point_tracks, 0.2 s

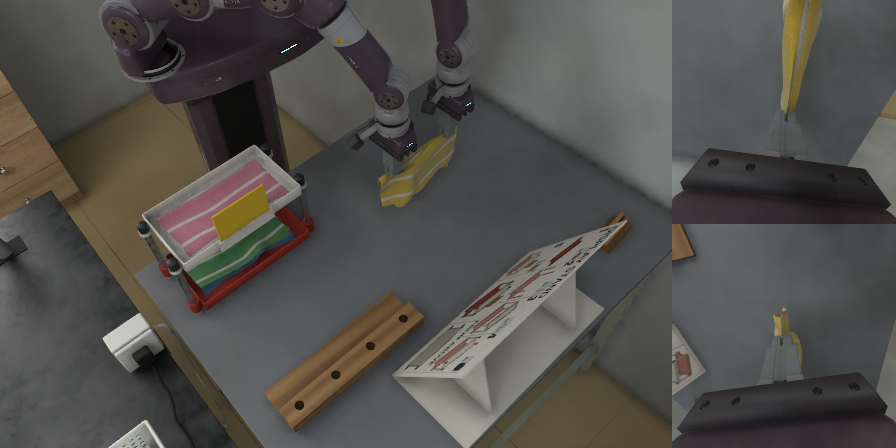R 123 -120 1285, 8 60 80, -64 -58 50, 2. L 252 -213 1346, 7 60 80, -64 -58 49, 3. Base. Camera 1122, -8 -60 -80
0: (391.5, 127.3, 1.190)
1: (395.5, 170.3, 1.280)
2: (388.5, 164.8, 1.291)
10: (450.6, 87.7, 1.250)
11: (442.4, 126.5, 1.352)
12: (449.7, 131.6, 1.340)
base: (0.000, 0.000, 0.000)

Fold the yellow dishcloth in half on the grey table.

0: (391.7, 128.5, 1.194)
1: (395.4, 171.4, 1.284)
2: (388.3, 165.9, 1.295)
10: (450.5, 89.4, 1.252)
11: (442.0, 127.6, 1.355)
12: (450.3, 133.3, 1.342)
